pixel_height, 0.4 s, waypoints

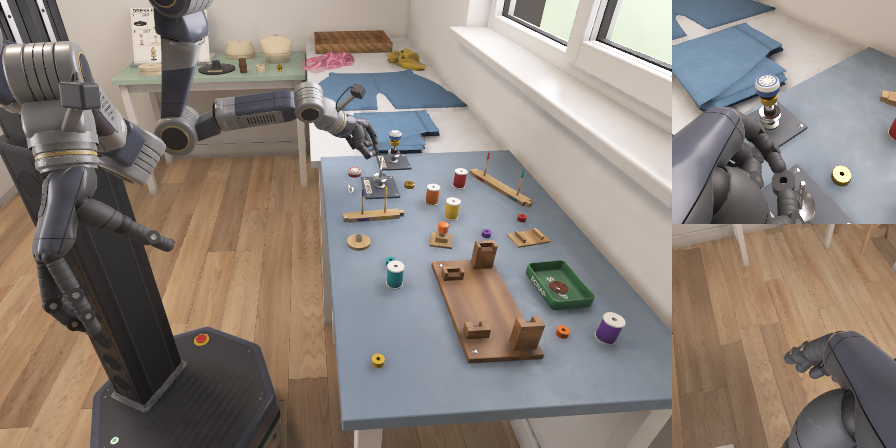R -238 336 373, 56 83 -3, -51 32 -80, 96, tips 15 -12 123, 21 106 124, 4 106 125, -13 107 122, -28 104 102. L 97 496 1021, 54 82 -17, -31 0 -95, 7, tips 17 -31 106, 18 -61 108, 6 -45 62, -10 -43 56, -22 -42 51. Base. Camera 591, -1 57 82, 100 1 0

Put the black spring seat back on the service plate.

R127281255 L381155093500500500493t500495497i501507496m500501501r500500500l501500501 B500500500
